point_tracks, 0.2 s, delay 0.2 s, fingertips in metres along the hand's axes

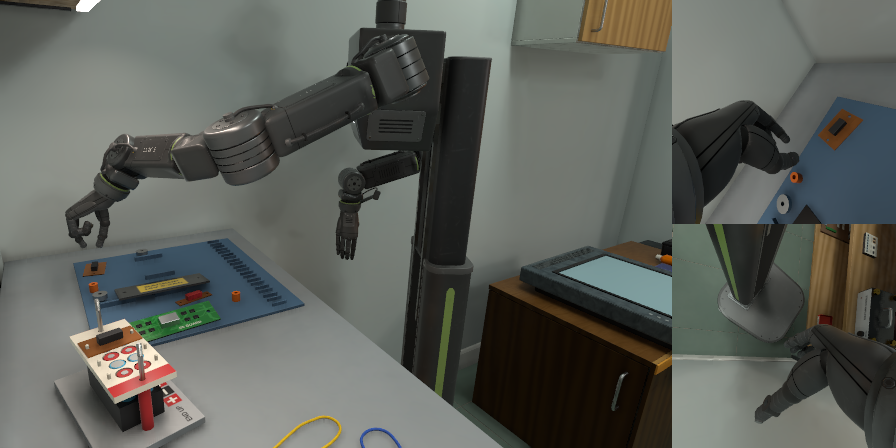R 47 58 1386, -1 57 82, -8 82 -57, 81, tips 13 -10 103, 18 89 104, 3 90 105, -11 90 102, -24 88 86. L -490 37 909, -5 95 31, 98 -1 19, 7, tips 13 -25 104, 13 -54 105, 5 -36 62, -9 -34 55, -18 -33 50. Base. Camera 1285, 3 -95 -31
0: (352.0, 219.1, 1.288)
1: (351.3, 228.4, 1.415)
2: (349.3, 256.1, 1.357)
3 thumb: (0.013, -0.010, 0.103)
4 index: (0.018, 0.089, 0.104)
5 middle: (0.003, 0.090, 0.105)
6 ring: (-0.011, 0.090, 0.102)
7 little: (-0.024, 0.088, 0.086)
10: (82.6, 182.9, 0.871)
11: (97.5, 241.4, 0.911)
12: (82.6, 241.7, 0.906)
13 thumb: (0.013, -0.025, 0.104)
14 index: (0.013, -0.054, 0.105)
15 middle: (0.005, -0.036, 0.062)
16 ring: (-0.009, -0.034, 0.055)
17 little: (-0.018, -0.033, 0.050)
base: (0.000, 0.000, 0.000)

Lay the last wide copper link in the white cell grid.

0: (352.0, 219.1, 1.289)
1: (351.3, 228.4, 1.416)
2: (349.3, 256.1, 1.358)
10: (84.6, 193.1, 0.942)
11: (98.5, 246.7, 0.984)
12: (84.1, 247.9, 0.974)
14 index: (0.013, -0.054, 0.106)
15 middle: (0.005, -0.037, 0.062)
17 little: (-0.017, -0.033, 0.049)
